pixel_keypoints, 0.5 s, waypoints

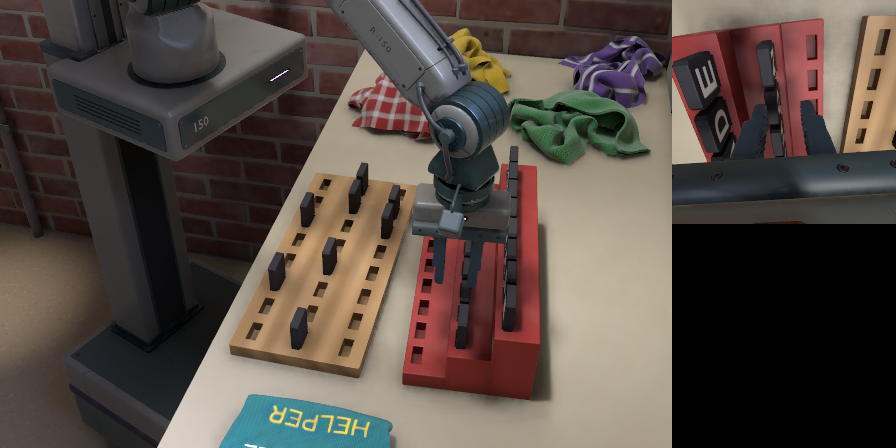R 152 63 1022, 3 79 61, -98 -10 17, 30. Base. Camera 821, -3 -79 -61

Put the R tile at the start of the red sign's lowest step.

R578354661592462651558455651 B500500500
